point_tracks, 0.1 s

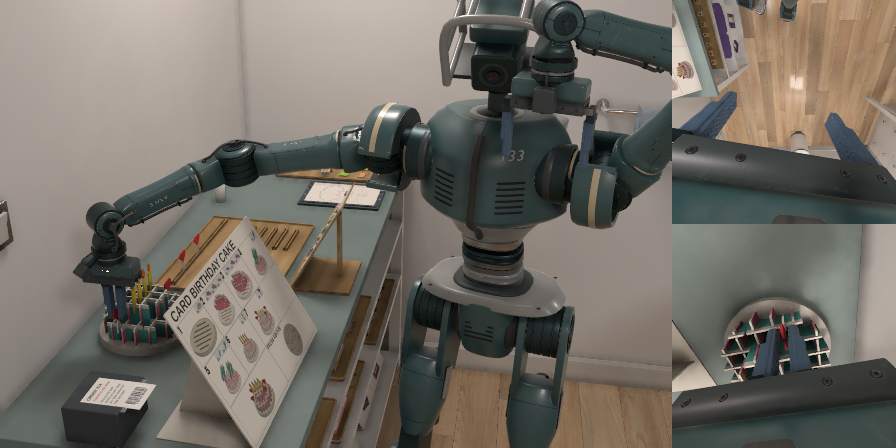R -459 181 1794, 0 91 42, -98 -8 19, 13. L 326 -110 1340, 1 91 42, 89 18 -41, 110. Base. Camera 1001, -1 -91 -42
0: (109.2, 258.5, 1.744)
1: (123.1, 310.2, 1.791)
2: (108.6, 308.6, 1.797)
10: (551.0, 77.2, 1.290)
11: (585.7, 158.6, 1.313)
12: (503.1, 146.4, 1.367)
base: (0.000, 0.000, 0.000)

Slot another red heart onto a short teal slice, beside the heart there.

0: (106.9, 240.8, 1.727)
1: (120.9, 293.4, 1.775)
2: (106.4, 291.9, 1.781)
10: (551.2, 77.4, 1.290)
11: (585.8, 158.8, 1.314)
12: (503.3, 146.5, 1.367)
